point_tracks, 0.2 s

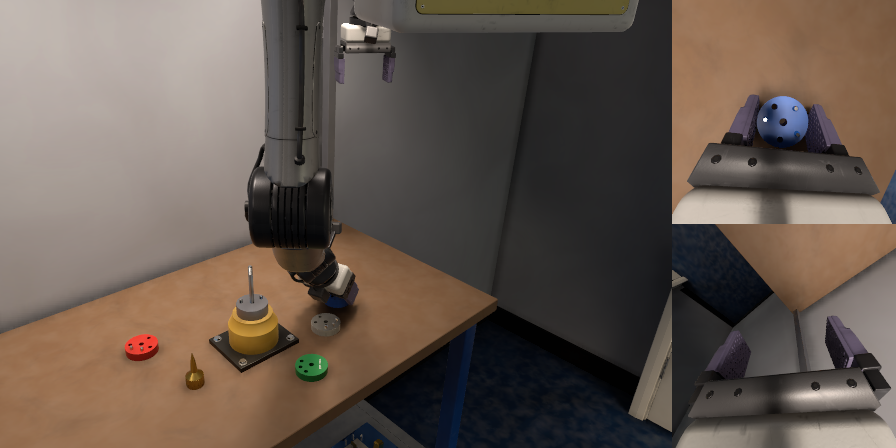R 59 -315 1138, -2 90 43, -97 8 -22, 94. L 4 138 1119, 30 45 84, 87 23 -44, 57. Base. Camera 647, 2 -90 -43
0: (365.5, 14.7, 1.086)
1: (388.3, 74.4, 1.151)
2: (336.9, 75.5, 1.125)
10: (318.0, 267.0, 1.018)
11: (353.2, 294.4, 1.102)
12: (321.2, 283.9, 1.136)
base: (0.000, 0.000, 0.000)

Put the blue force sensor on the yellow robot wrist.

0: (365.5, 14.7, 1.086)
1: (388.3, 74.4, 1.150)
2: (336.9, 75.6, 1.125)
10: (310.9, 251.5, 0.997)
11: (346.7, 281.1, 1.078)
12: (319.4, 271.2, 1.111)
